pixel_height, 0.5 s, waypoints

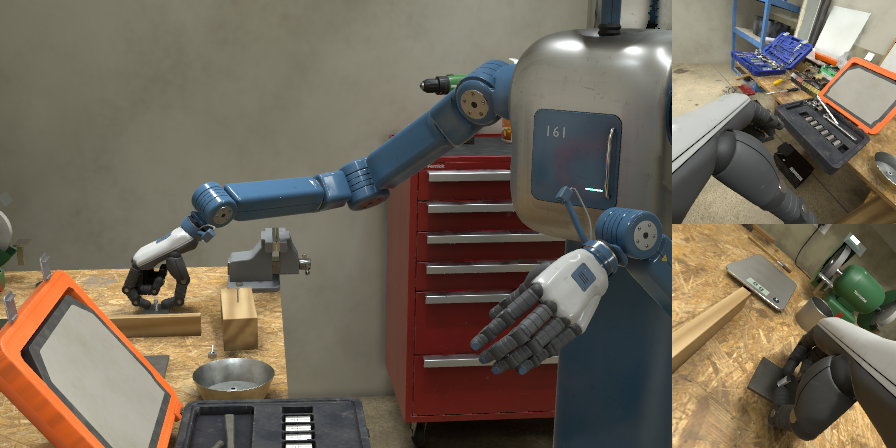R -410 688 1954, -6 100 0, -99 -6 -8, 9, tips 24 45 155, 25 88 157, 9 62 105, -14 57 94, -30 56 85. L 253 515 1373, -72 66 22, 30 1 95, 136, tips 21 15 175, 30 -148 177, 6 -149 178, -18 -150 173, -40 -147 146. Camera 698, 0 24 97, 100 0 0

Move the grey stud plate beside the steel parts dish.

R155308010500500501491t500507500i501491500m500500500r500500500l500500499 L491327183500500500500
